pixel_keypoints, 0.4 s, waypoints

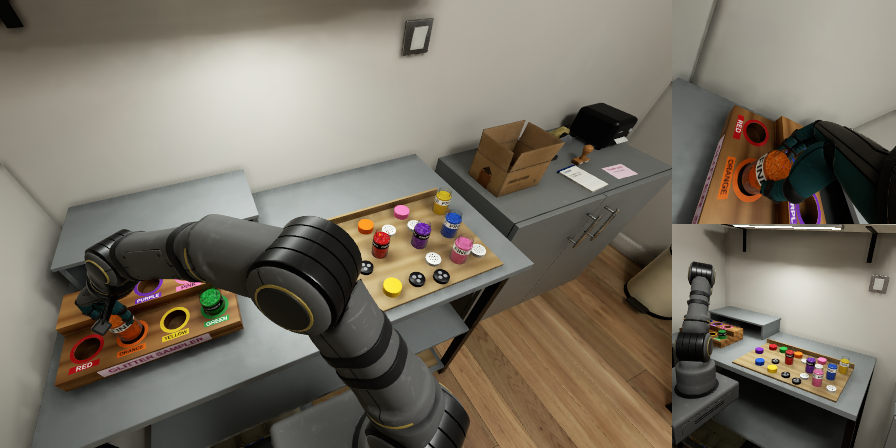R -411 174 573, 0 70 71, -98 -13 12, 36, tips 13 13 104, 18 62 106, 4 62 106. Base. Camera 1485, 0 -70 -71

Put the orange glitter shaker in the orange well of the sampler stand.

R243585505291643506272637502t500513498i499493499m500495499 B500500500
